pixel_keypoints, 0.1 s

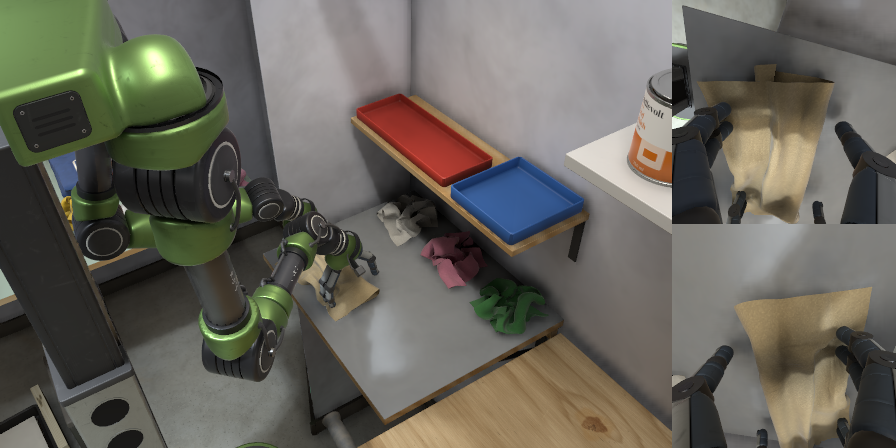R 37 142 1498, 18 71 68, -82 49 -30, 114, tips 0 -66 145, 12 64 147, -12 65 146. L -64 67 1597, 18 71 68, 79 -52 33, 115, tips 0 67 146, 12 -65 147, -12 -65 147. Base. Camera 1997, -7 -76 -64

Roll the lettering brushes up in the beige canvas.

R503542497536569498487618497t500500501i500502499m500500500 L460490499493518500448564499t500499500i500500501m500499500 B500500500
